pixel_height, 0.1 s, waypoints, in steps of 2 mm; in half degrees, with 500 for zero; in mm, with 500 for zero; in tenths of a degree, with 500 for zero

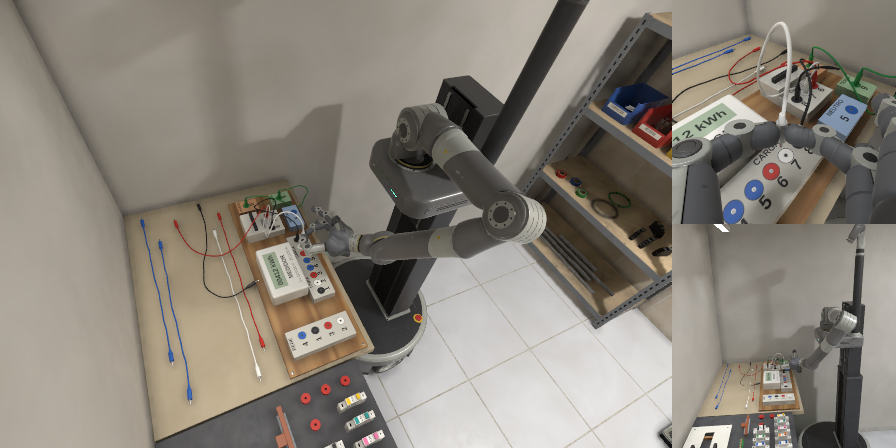R 3 966 755, -85 35 39, 43 4 90, 3, tips 0 -16 159, 30 96 176, 0 11 161, -30 94 176. Base. Camera 1952, 8 76 64, 99 -11 0

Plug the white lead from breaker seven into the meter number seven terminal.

R300237475500500499497t500519487i500500500m500473480r500501500 B500500500
